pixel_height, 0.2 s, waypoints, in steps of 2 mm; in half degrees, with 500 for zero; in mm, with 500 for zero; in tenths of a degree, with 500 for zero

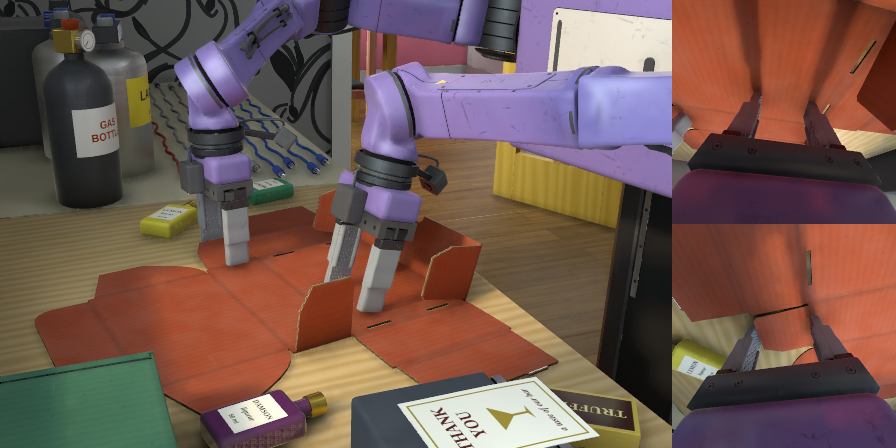R -142 374 899, 3 100 -5, 51 -5 -86, 70. L 21 371 767, -23 96 -14, 51 0 -86, 60. Base. Camera 1119, 0 36 93, 100 0 0

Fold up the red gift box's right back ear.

R224240377499500499499 L353300366501501499501 B500500500
